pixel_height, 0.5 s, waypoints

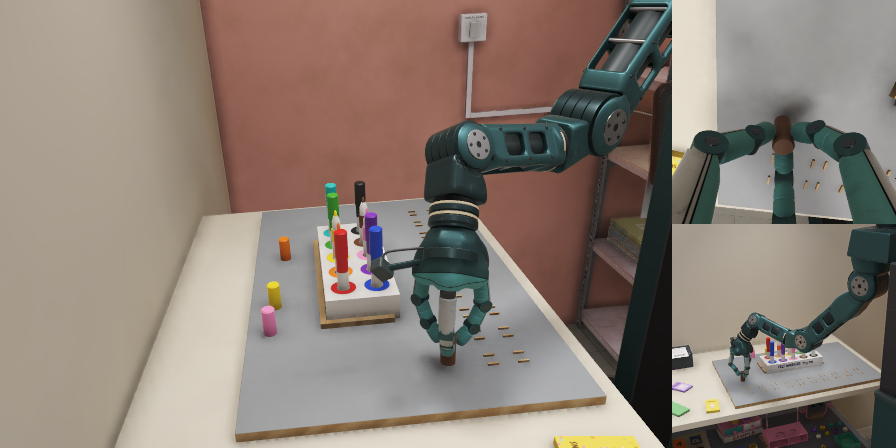R 124 433 580, 0 100 1, 27 -1 96, 17, tips 0 -18 153, 14 8 154, -14 8 154. Camera 498, -2 41 91, 100 6 0

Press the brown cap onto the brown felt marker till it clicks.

R424254145505487491497t500526485i470482476m531481475
